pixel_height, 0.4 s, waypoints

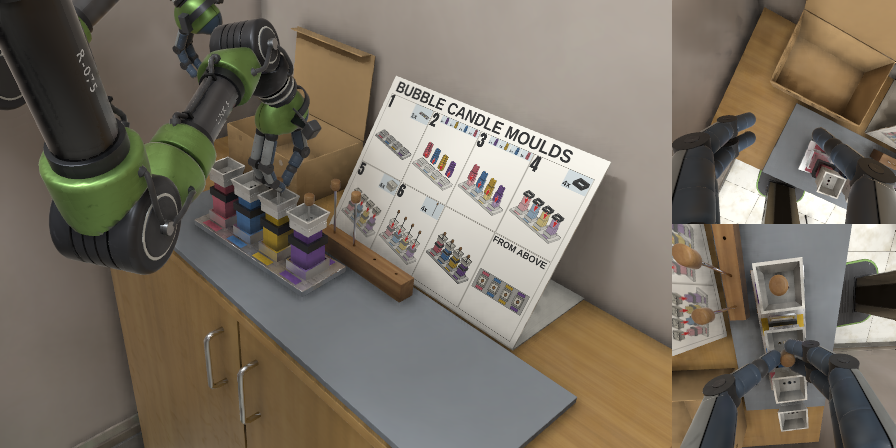R -75 518 939, -4 100 -3, -71 -5 -70, 4, tips 0 -11 144, 12 9 146, -12 12 146. L -219 437 1207, 13 97 23, 88 0 -47, 62, tips 0 40 145, 12 -39 147, -12 -39 146. Base. Camera 678, 2 54 84, 100 -3 0

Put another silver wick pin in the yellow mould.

R281171175500500500518t500490500i500512500m500510500 L212070241500500500501t500500500i500500500m500500500 B500500500
